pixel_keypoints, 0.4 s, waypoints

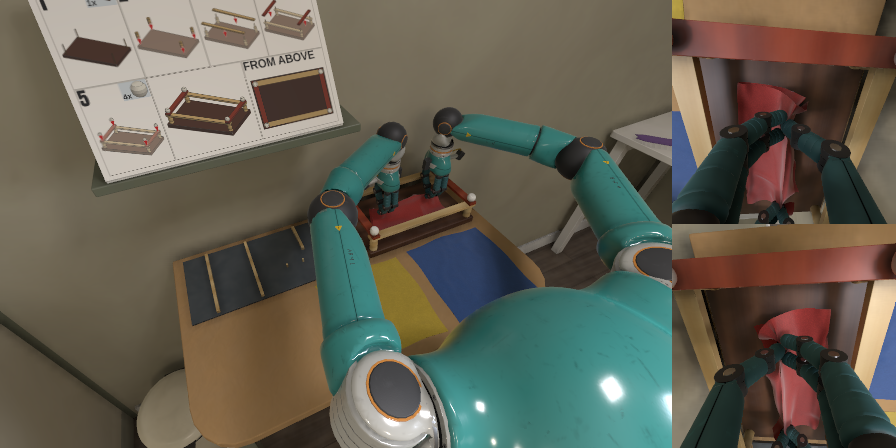R 284 -97 1019, 2 68 74, 41 67 -62, 0, tips 0 -8 146, 12 4 148, -12 4 148. L 135 -48 977, 1 68 73, -41 -67 62, 0, tips 0 5 147, 12 -5 148, -12 -6 147. Base. Camera 719, -3 -72 -69

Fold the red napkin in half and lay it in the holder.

R596404519588452513592457512t500516492i500487493m500487493 L547429520543476514546481514t500484492i500512494m500511495 B500500500
